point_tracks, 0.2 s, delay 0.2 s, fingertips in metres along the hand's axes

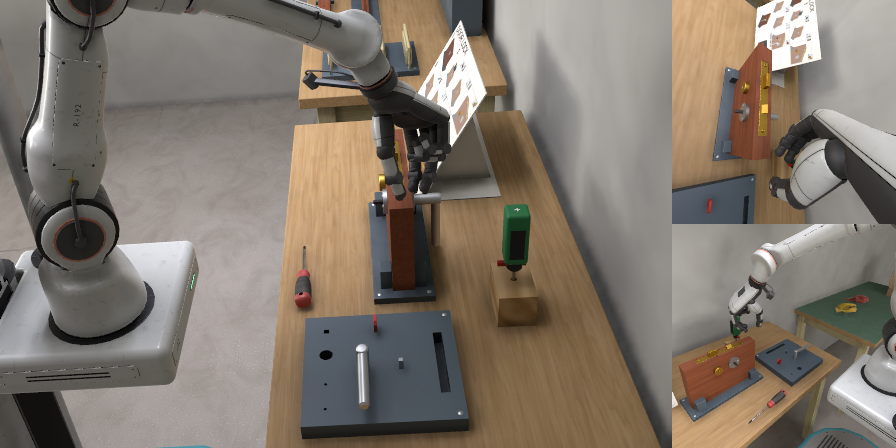R 129 -68 1398, 13 97 19, 64 -22 73, 37, tips 21 38 176, 34 96 178, 9 95 178, -14 57 94, -30 55 85. Base. Camera 1021, -8 -82 -57
0: (400.5, 116.5, 1.376)
1: (398.9, 187.5, 1.377)
2: (417.2, 181.4, 1.419)
3 thumb: (0.021, 0.038, 0.176)
4 index: (0.034, 0.096, 0.178)
5 middle: (0.009, 0.095, 0.178)
6 ring: (-0.014, 0.057, 0.094)
7 little: (-0.030, 0.055, 0.085)
base: (0.000, 0.000, 0.000)

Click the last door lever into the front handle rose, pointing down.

0: (382.9, 140.7, 1.370)
1: (382.6, 210.8, 1.351)
2: (407.3, 206.9, 1.384)
5 middle: (0.008, 0.095, 0.178)
7 little: (-0.030, 0.055, 0.084)
